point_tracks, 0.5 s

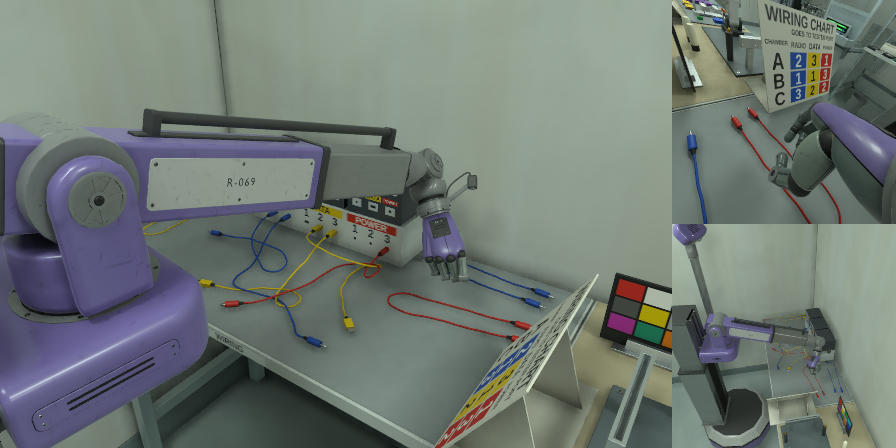R 249 107 1058, 35 83 44, -5 49 -87, 4, tips 18 31 104, 18 64 105, 6 36 86, -8 32 78, -18 32 70. Base. Camera 1423, -2 -89 -46
0: (446.2, 227.0, 1.005)
1: (461.3, 274.0, 1.068)
2: (463.2, 281.2, 1.047)
3: (0.018, 0.031, 0.104)
4: (0.018, 0.064, 0.105)
5: (0.006, 0.036, 0.086)
6: (-0.008, 0.032, 0.078)
7: (-0.018, 0.032, 0.070)
base: (0.000, 0.000, 0.000)

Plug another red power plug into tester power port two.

0: (491.8, 250.8, 0.990)
1: (504.4, 300.2, 1.046)
2: (503.9, 307.9, 1.026)
5: (0.006, 0.036, 0.087)
6: (-0.008, 0.031, 0.078)
